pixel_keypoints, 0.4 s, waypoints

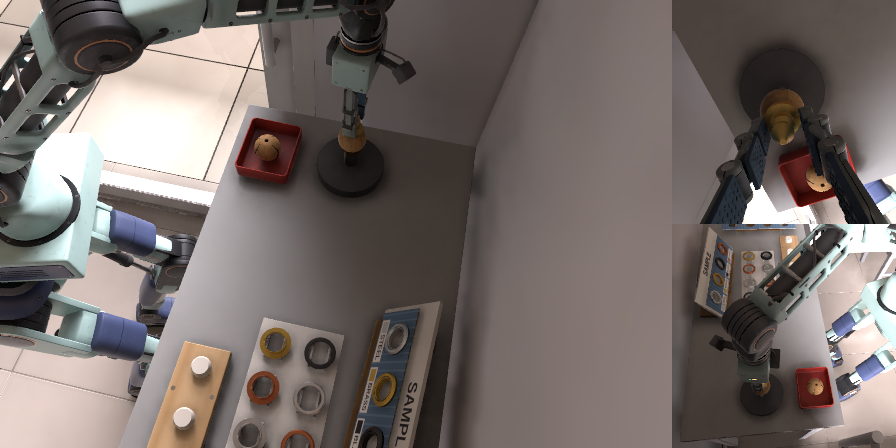R 33 -192 980, -3 47 88, -34 83 -45, 34. Camera 952, 2 -46 -89

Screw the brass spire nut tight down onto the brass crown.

R521270500517334493516347508
